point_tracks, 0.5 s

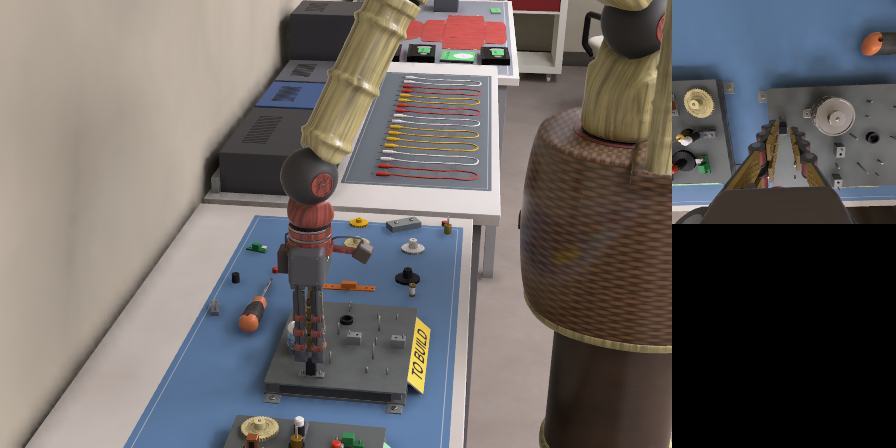R -38 186 1478, 0 92 40, 14 -40 91, 19. Base. Camera 847, 0 -91 -41
0: (309.6, 274.2, 1.430)
1: (308.3, 350.6, 1.460)
2: (312.5, 337.6, 1.496)
base: (0.000, 0.000, 0.000)

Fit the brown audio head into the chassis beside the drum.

0: (303.5, 220.4, 1.508)
1: (302.2, 294.9, 1.536)
2: (307.0, 282.0, 1.577)
